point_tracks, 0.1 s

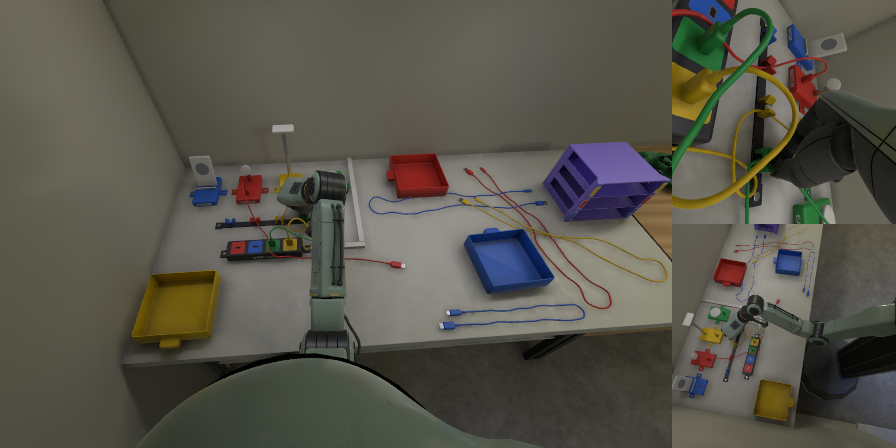R -96 -44 929, 17 26 95, -89 -36 26, 0, tips 20 48 149, 22 62 150, 8 54 76, -13 51 68. Base. Head -17 51. Camera 720, 0 -62 -78
0: (289.9, 193.9, 0.815)
1: (305.4, 209.4, 0.926)
2: (299.6, 207.0, 0.932)
3: (0.020, 0.048, 0.149)
4: (0.022, 0.062, 0.150)
5: (0.008, 0.054, 0.076)
6: (-0.013, 0.051, 0.068)
base: (0.000, 0.000, 0.000)
head: (-0.298, 0.899)

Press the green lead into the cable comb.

0: (290.3, 193.0, 0.819)
1: (305.7, 208.5, 0.930)
2: (299.9, 206.2, 0.935)
3: (0.020, 0.063, 0.144)
4: (0.024, 0.049, 0.146)
head: (-0.295, 0.898)
